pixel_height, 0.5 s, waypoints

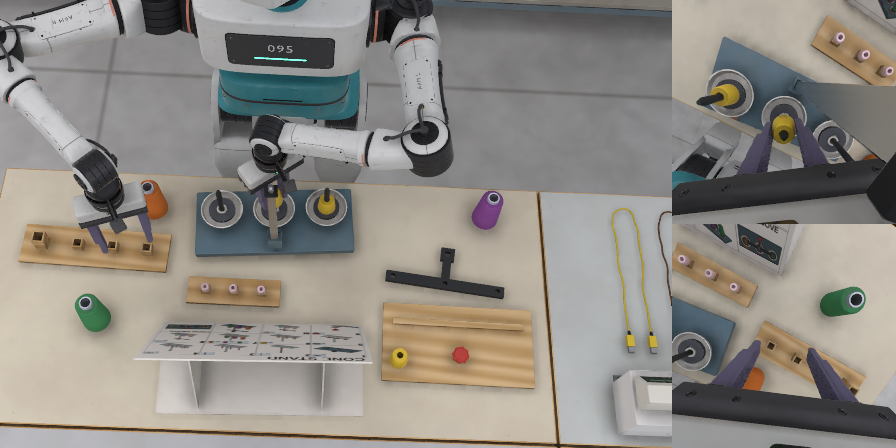R -371 1549 667, 3 100 -8, -95 0 -30, 80. L -76 1577 784, 0 100 0, -81 0 -59, 37. Base. Camera 1677, 3 91 42, 100 -4 0

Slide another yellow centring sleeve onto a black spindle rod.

R125239128 L273203064500500500515 B500500500
